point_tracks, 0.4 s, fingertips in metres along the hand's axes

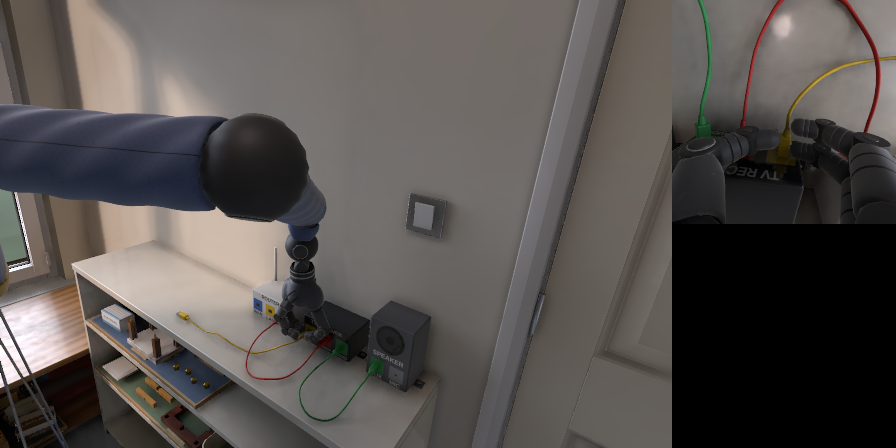R -83 293 993, -2 92 38, -86 -21 47, 11, tips 0 -16 157, 15 17 160, -15 18 160. Camera 652, 6 -94 -34
0: (302.0, 296.7, 0.947)
1: (307.7, 338.2, 0.986)
2: (298.0, 334.0, 1.000)
3 thumb: (0.000, -0.016, 0.157)
4 index: (0.015, 0.017, 0.160)
5 middle: (-0.015, 0.018, 0.160)

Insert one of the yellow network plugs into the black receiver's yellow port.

0: (302.9, 298.2, 0.946)
1: (309.7, 340.3, 0.983)
2: (296.7, 334.5, 1.002)
3 thumb: (0.000, -0.025, 0.160)
4 index: (0.015, 0.019, 0.161)
5 middle: (-0.015, 0.019, 0.160)
